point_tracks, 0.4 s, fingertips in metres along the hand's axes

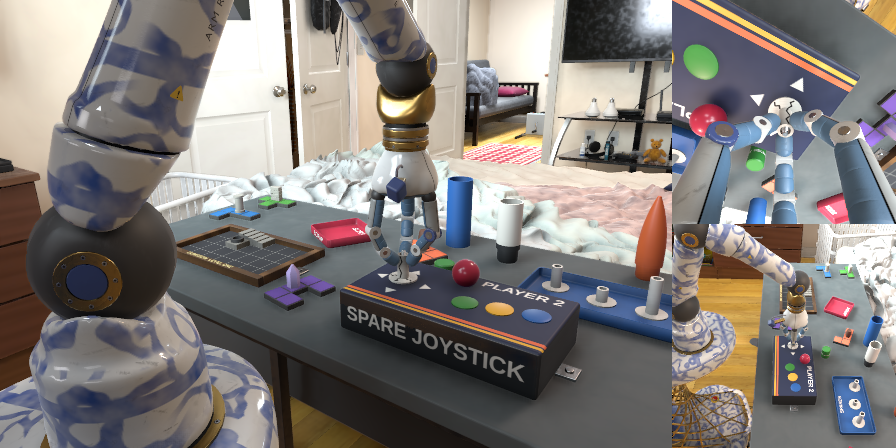R 96 42 715, 3 95 31, -72 -19 66, 12, tips 0 -13 146, 13 7 147, -12 7 147. Base. Camera 367, -4 -95 -31
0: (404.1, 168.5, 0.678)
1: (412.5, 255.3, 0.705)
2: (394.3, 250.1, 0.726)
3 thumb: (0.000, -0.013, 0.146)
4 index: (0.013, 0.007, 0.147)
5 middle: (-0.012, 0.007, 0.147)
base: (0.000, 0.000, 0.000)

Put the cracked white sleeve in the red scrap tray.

0: (404.0, 141.7, 0.666)
1: (409.1, 230.2, 0.697)
2: (397.4, 227.3, 0.710)
3 thumb: (0.000, -0.003, 0.142)
4 index: (0.001, 0.001, 0.140)
5 middle: (-0.002, 0.001, 0.140)
